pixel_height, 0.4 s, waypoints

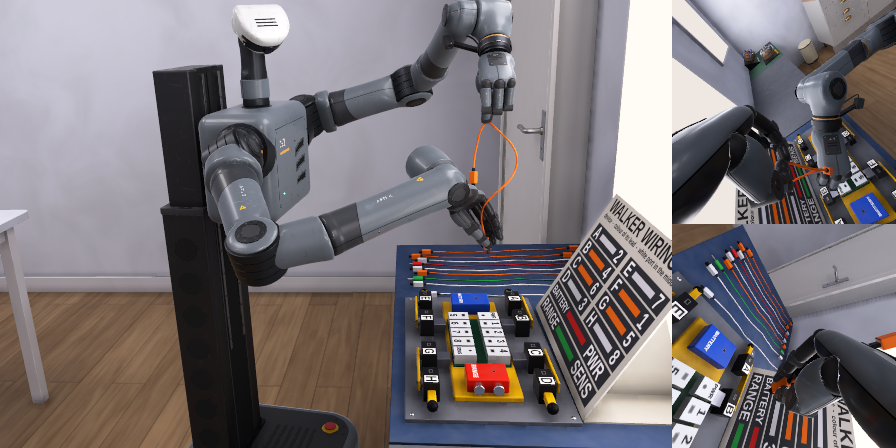R 276 421 1178, 51 85 -15, 33 -3 94, 0, tips 14 40 122, 25 59 126, 6 54 123, -13 49 121. L 287 193 1222, -1 100 -1, 7 1 100, 0, tips 17 -39 108, 24 -50 109, 6 -45 64, -14 -42 56. Base. Camera 623, -1 30 95, 100 5 0

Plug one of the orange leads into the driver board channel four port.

R488263192530515503500t508536480i497470486m500490496r500499500 L503152385t502489493i499510492m500500500r500500500
